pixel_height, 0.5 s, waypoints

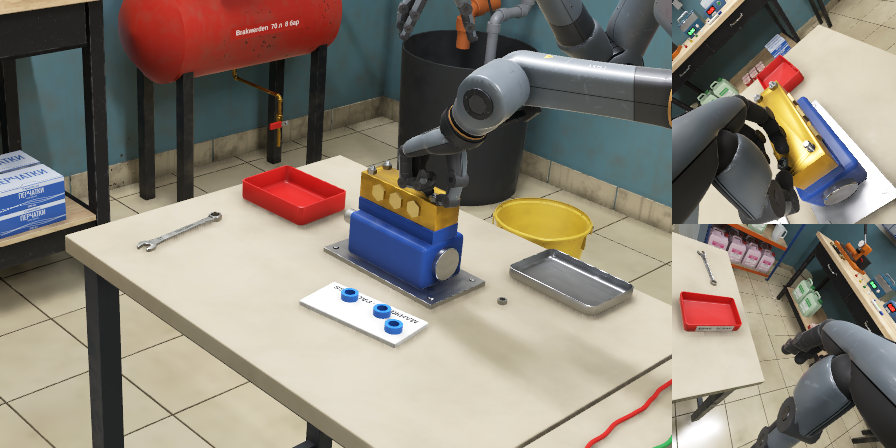R 208 525 1915, 0 100 0, -100 0 3, 96, tips 17 -13 122, 29 106 123, 6 107 125, -18 107 121. L 173 648 1462, 1 100 -1, 65 -2 -76, 8, tips 17 -29 107, 25 -63 109, 6 -44 74, -13 -40 66. Base. Camera 787, 2 43 90, 100 -5 0

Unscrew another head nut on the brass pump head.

R437032263 L430198142502593501493t501495499i500507498m500500500r500500500 B500500500
